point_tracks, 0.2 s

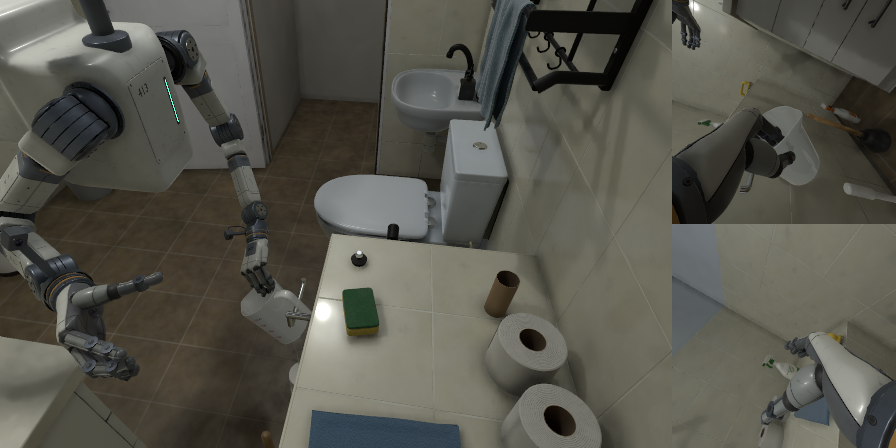R -252 116 495, 98 -13 -13, 0 68 -74, 96, tips 15 -12 123, 21 106 124, 4 106 125, -13 107 122, -28 104 102. L -195 184 1068, 41 89 22, 27 -34 90, 0, tips 17 -37 124, 21 -51 126, 4 -47 122, -13 -47 122, -27 -59 109. Camera 1433, -1 -74 -68
0: (53.4, 323.6, 0.510)
1: (153.1, 278.4, 0.538)
2: (118.6, 356.4, 0.452)
3: (0.015, -0.012, 0.123)
4: (0.021, 0.106, 0.124)
5: (0.004, 0.106, 0.125)
6: (-0.013, 0.107, 0.122)
7: (-0.028, 0.104, 0.102)
10: (244.0, 251.8, 1.042)
11: (265.5, 288.1, 1.077)
12: (262.3, 291.7, 1.059)
13: (0.017, -0.037, 0.124)
14: (0.021, -0.051, 0.126)
15: (0.004, -0.047, 0.122)
16: (-0.013, -0.047, 0.122)
17: (-0.027, -0.059, 0.109)

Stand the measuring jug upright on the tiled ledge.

0: (53.3, 323.5, 0.510)
1: (153.1, 278.3, 0.538)
2: (118.5, 356.3, 0.453)
10: (233.1, 242.4, 1.025)
11: (255.3, 279.7, 1.059)
12: (251.9, 283.2, 1.041)
13: (0.017, -0.065, 0.110)
14: (0.019, -0.028, 0.114)
15: (0.005, -0.044, 0.120)
16: (-0.012, -0.043, 0.120)
17: (-0.027, -0.058, 0.109)
